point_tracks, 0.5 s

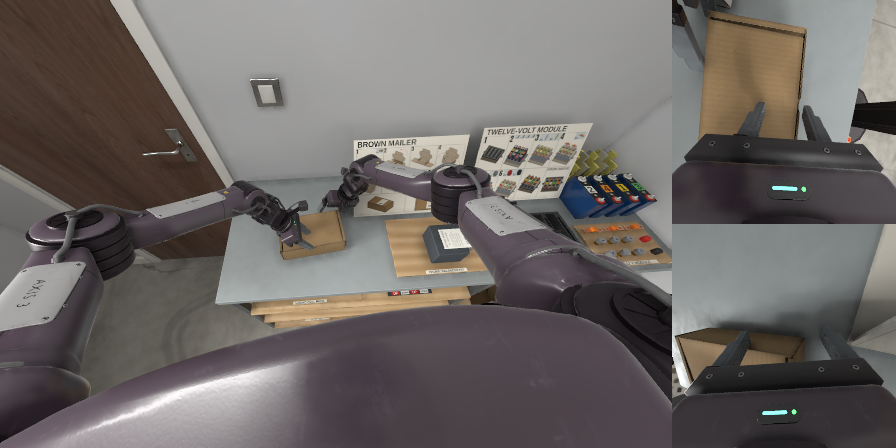R -13 -54 889, -38 38 85, 91 -4 42, 100. L -97 53 781, 48 44 76, 20 79 -58, 54. Base. Head -12 58. Camera 780, 0 -53 -85
0: (344.2, 194.7, 0.787)
1: (317.5, 209.5, 0.864)
2: (345.3, 209.1, 0.914)
10: (284.7, 223.0, 0.690)
11: (308.5, 247.1, 0.759)
12: (305.8, 229.6, 0.802)
base: (0.000, 0.000, 0.000)
head: (-0.211, 1.012)

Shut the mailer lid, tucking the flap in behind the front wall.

0: (348.1, 186.5, 0.759)
1: (325.4, 202.8, 0.844)
2: (344.4, 202.5, 0.877)
10: (281.5, 217.7, 0.672)
11: (305.3, 237.2, 0.756)
12: (304.5, 228.8, 0.774)
